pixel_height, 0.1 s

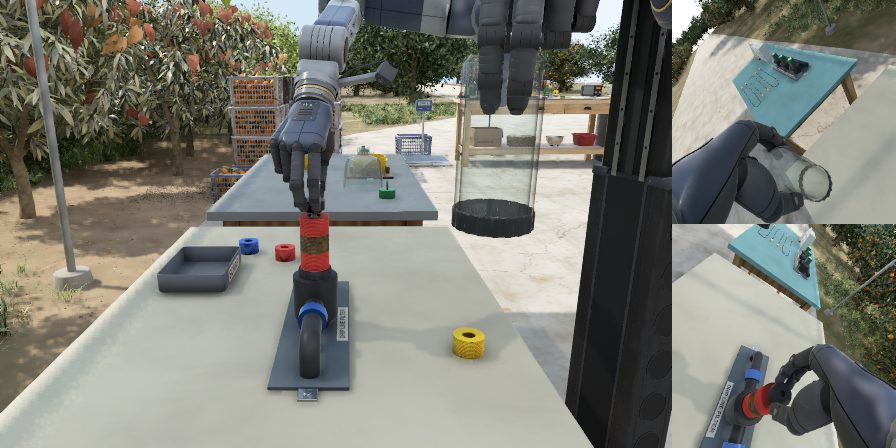R -32 171 732, 1 100 1, -26 1 -97, 23, tips 15 30 124, 24 67 125, 6 68 125, -10 43 56, -22 42 51. L 119 12 386, 0 100 0, 25 0 97, 50, tips 15 -13 124, 24 -78 125, 7 -78 125, -10 -43 56, -22 -41 51. Base. Camera 369, 0 27 96, 100 1 0

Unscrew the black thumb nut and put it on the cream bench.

R314196202499469500485t502529488i498486496m499487495r500499500l500500500 L503089357500500500485t505450480i497528493m499526491r500501500l500500500 B500500500
